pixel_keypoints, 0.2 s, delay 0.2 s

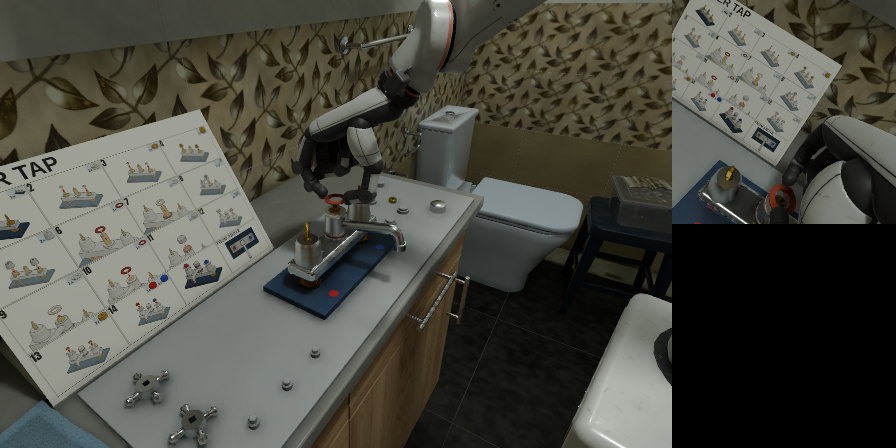R -2 -39 658, -6 91 41, -88 -25 41, 17, tips 24 38 155, 25 90 157, 9 63 91, -14 60 81, -31 59 74. Base. Camera 453, -2 -86 -52

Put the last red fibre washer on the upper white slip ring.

R501364512502471516491466507t501505498i501495497m500500500r500500500l501500500 B500500500
